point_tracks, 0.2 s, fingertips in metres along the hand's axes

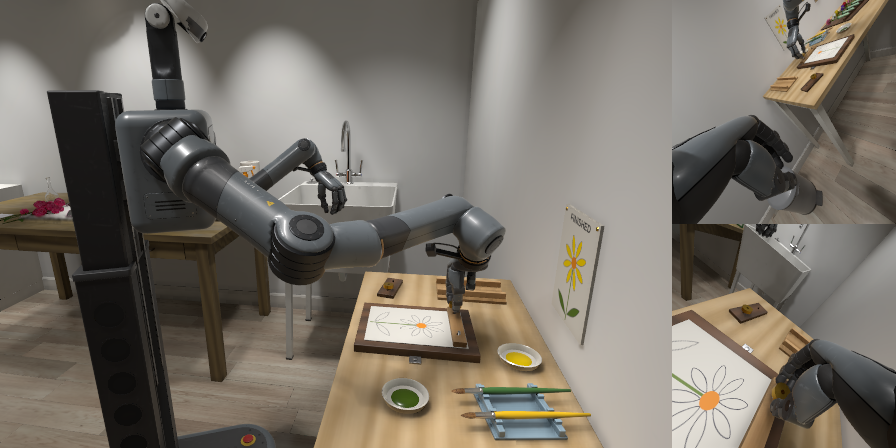R 269 176 912, -1 97 26, 17 -25 95, 20, tips 17 28 124, 25 65 125, 6 64 124, -14 43 56. L -21 -51 1430, 2 96 27, -81 -14 57, 14, tips 16 -31 124, 25 -62 125, 6 -62 125, -14 -62 121. Base. Camera 487, -2 -96 -28
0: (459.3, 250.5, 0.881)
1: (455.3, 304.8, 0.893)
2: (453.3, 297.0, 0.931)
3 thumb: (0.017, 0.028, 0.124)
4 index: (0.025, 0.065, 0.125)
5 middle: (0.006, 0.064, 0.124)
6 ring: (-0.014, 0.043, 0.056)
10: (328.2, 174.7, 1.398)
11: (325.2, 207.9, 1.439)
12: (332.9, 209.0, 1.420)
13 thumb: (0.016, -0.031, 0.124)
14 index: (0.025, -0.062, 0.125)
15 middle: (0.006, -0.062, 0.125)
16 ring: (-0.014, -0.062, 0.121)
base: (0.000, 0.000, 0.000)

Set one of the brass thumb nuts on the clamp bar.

0: (459.2, 251.1, 0.880)
1: (454.5, 303.8, 0.901)
2: (453.2, 298.9, 0.924)
3 thumb: (0.018, 0.037, 0.121)
4 index: (0.024, 0.058, 0.123)
5 middle: (0.006, 0.061, 0.123)
6 ring: (-0.013, 0.043, 0.056)
13 thumb: (0.016, -0.032, 0.124)
14 index: (0.024, -0.062, 0.125)
